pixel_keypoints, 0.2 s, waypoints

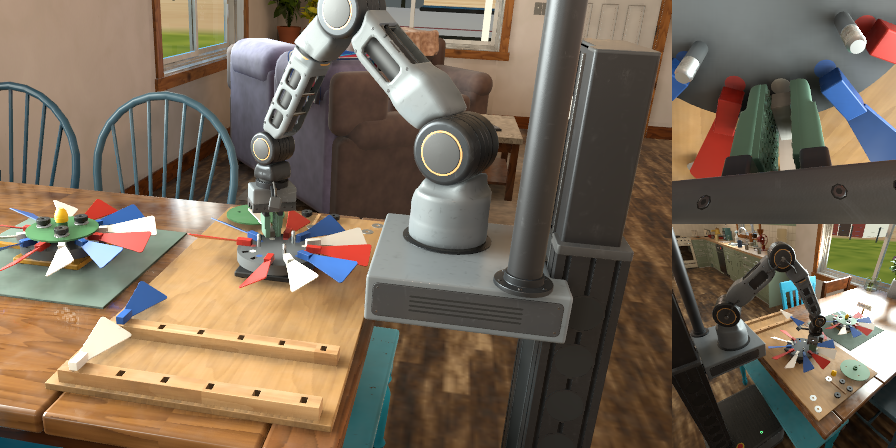R -143 12 1432, -5 93 35, -94 7 -33, 13. Base. Camera 1353, 4 -94 -35

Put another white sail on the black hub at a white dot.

R436431501444508502427510500 B500500500
